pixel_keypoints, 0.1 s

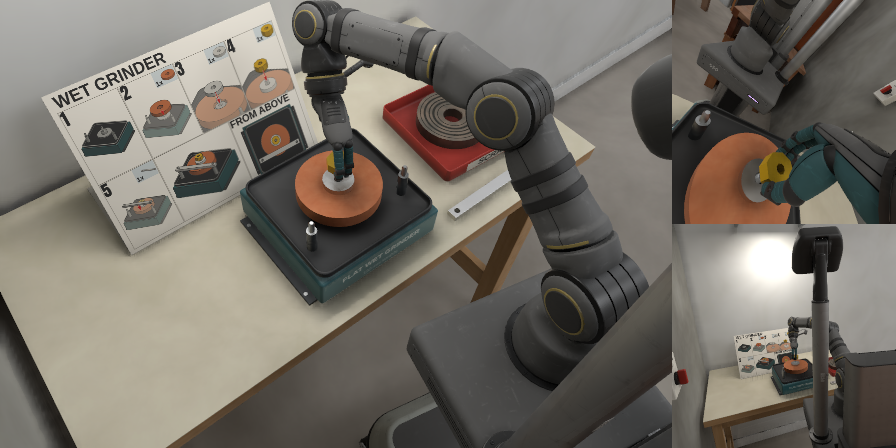R 5 -102 944, -1 59 81, 18 80 -58, 34, tips 13 15 105, 20 62 106, 5 62 105. Base. Camera 881, 2 -58 -81

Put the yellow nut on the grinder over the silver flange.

R504328508500397502504423512t501511498i500493499m500495499 B500500500
